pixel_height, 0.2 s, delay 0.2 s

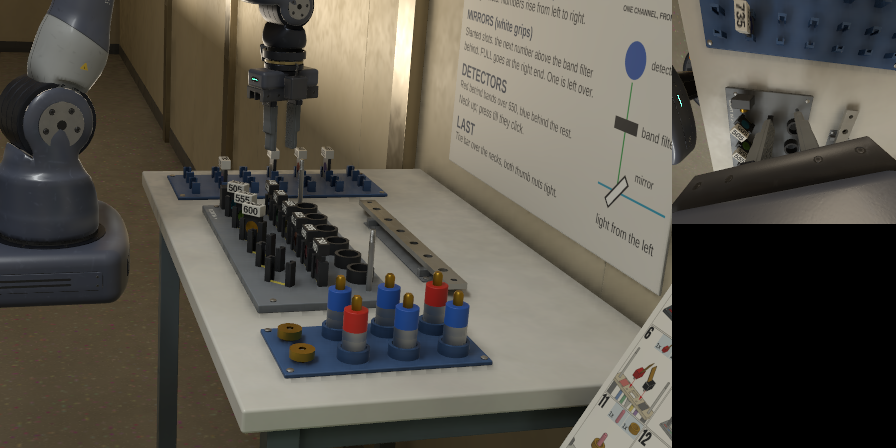R -67 382 1693, 1 100 -1, 78 0 63, 31. Base. Camera 505, 2 29 96, 100 -6 0

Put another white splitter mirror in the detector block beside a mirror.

R290130121501522500500 B500500500
